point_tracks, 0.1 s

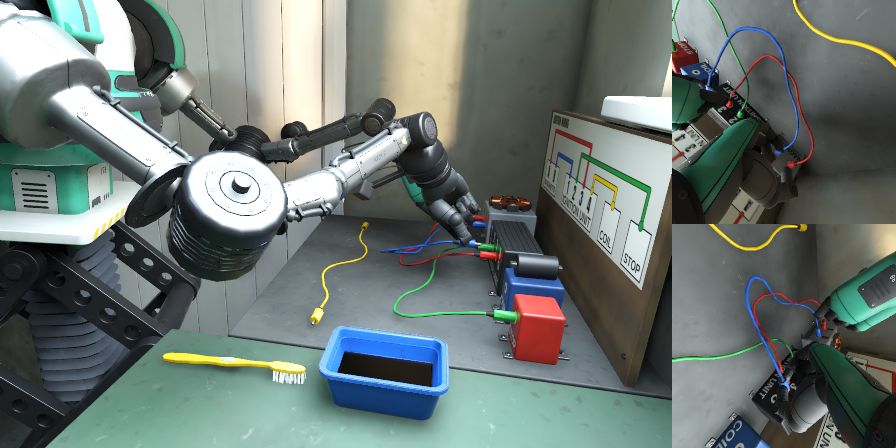R 219 37 720, 57 82 -8, 15 -1 99, 2, tips 18 34 107, 18 57 108, 7 45 63, -10 43 56, -22 42 51. L 211 -50 906, 63 26 73, -21 -85 48, 14, tips 17 -26 106, 17 -67 108, 7 -43 74, -10 -40 66, -22 -39 60. Base. Camera 329, 1 -95 -32
0: (425.4, 186.1, 0.729)
1: (469.1, 245.7, 0.709)
2: (467.0, 244.8, 0.731)
3: (0.018, 0.034, 0.107)
4: (0.018, 0.057, 0.108)
5: (0.007, 0.045, 0.063)
6: (-0.010, 0.043, 0.056)
7: (-0.022, 0.042, 0.051)
10: (407.4, 179.5, 0.819)
11: (434.2, 192.2, 0.915)
12: (439.4, 205.7, 0.898)
13: (0.017, -0.026, 0.106)
14: (0.017, -0.067, 0.108)
15: (0.007, -0.043, 0.074)
16: (-0.010, -0.040, 0.066)
17: (-0.022, -0.039, 0.060)
base: (0.000, 0.000, 0.000)

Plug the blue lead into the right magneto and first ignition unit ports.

0: (425.3, 185.9, 0.730)
1: (468.9, 245.4, 0.710)
2: (467.0, 244.7, 0.731)
3: (0.018, 0.042, 0.102)
4: (0.019, 0.050, 0.104)
5: (0.007, 0.044, 0.063)
7: (-0.021, 0.041, 0.051)
10: (399.7, 178.3, 0.823)
11: (420.8, 191.4, 0.927)
12: (428.1, 203.8, 0.910)
14: (0.017, -0.068, 0.108)
15: (0.007, -0.043, 0.075)
16: (-0.010, -0.040, 0.065)
17: (-0.021, -0.039, 0.060)
